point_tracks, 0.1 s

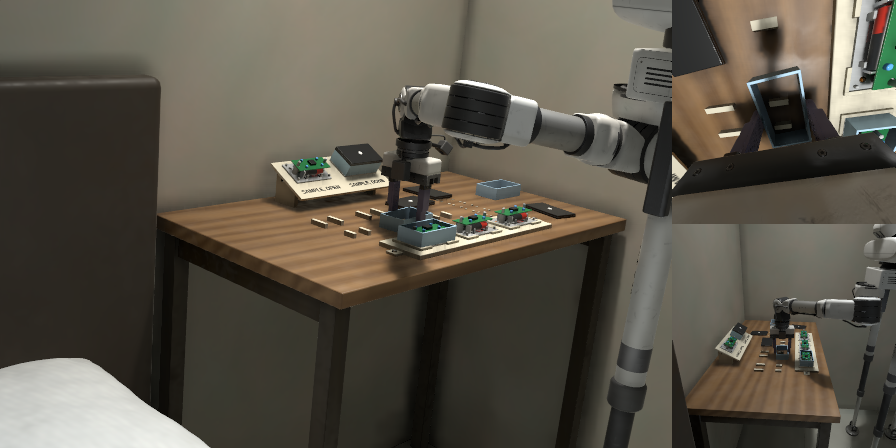R 141 -18 1818, -7 96 26, 76 22 -61, 57. Base. Camera 480, 9 -96 -27
0: (411.4, 154.9, 1.786)
1: (390.1, 209.9, 1.841)
2: (421.5, 218.4, 1.794)
base: (0.000, 0.000, 0.000)

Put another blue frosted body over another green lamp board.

0: (412.2, 147.9, 1.782)
1: (391.6, 203.4, 1.836)
2: (421.5, 211.3, 1.791)
